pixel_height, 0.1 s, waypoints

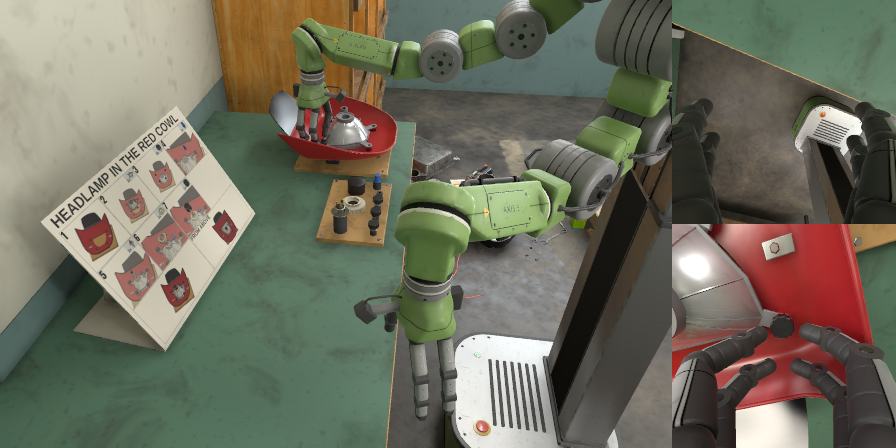R -67 658 1237, 0 100 0, -40 0 -92, 28, tips 17 -22 146, 18 22 147, -18 14 144, -18 -16 145. L 103 605 462, 0 100 0, -20 0 98, 126, tips 18 74 147, 18 -74 147, -18 -74 147, -18 74 147. Base. Camera 730, -1 61 79, 100 2 0

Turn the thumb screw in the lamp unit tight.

R314134075500465500501t501500500i500500500m500508502r500494502 L416361126 B500500500
